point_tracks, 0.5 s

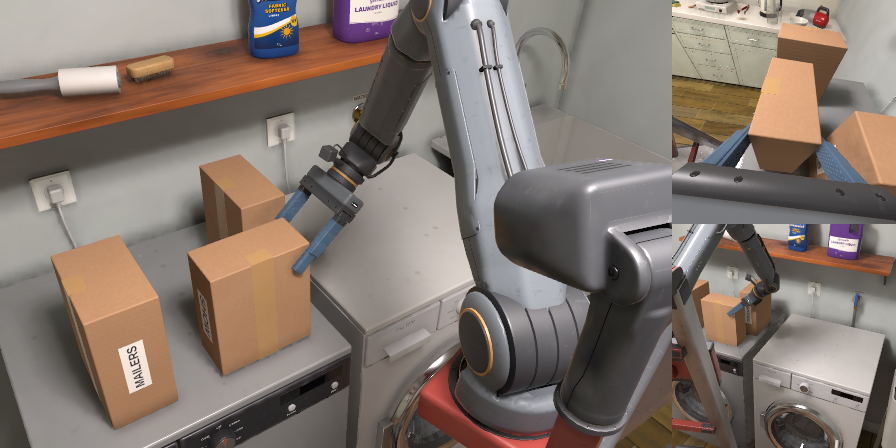R -97 51 1158, -63 78 4, -56 -49 66, 99. Camera 1774, 3 -82 -58
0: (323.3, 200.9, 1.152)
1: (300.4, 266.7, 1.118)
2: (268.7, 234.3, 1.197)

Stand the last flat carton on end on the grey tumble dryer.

0: (323.8, 208.9, 1.163)
1: (299.7, 273.1, 1.130)
2: (270.0, 242.2, 1.205)
